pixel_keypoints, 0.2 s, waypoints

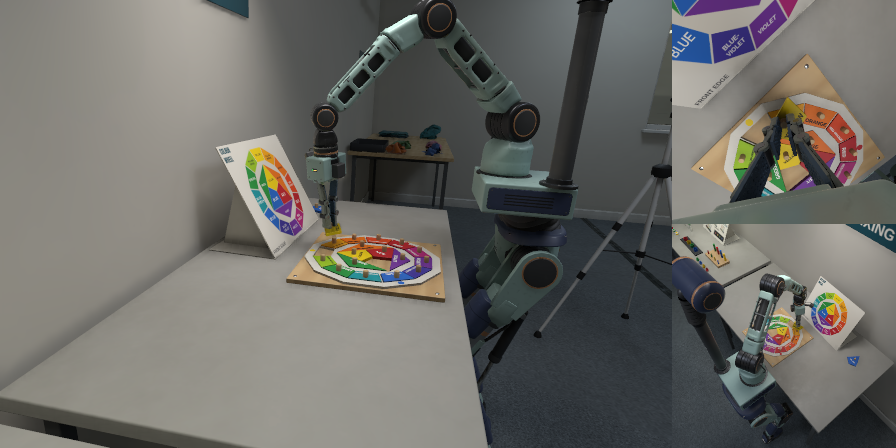R -18 -11 1187, 4 93 37, 63 -31 71, 12. Base. Camera 427, 4 -96 -29

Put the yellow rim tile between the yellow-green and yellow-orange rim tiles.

R485438472486503475492501467 B500500500
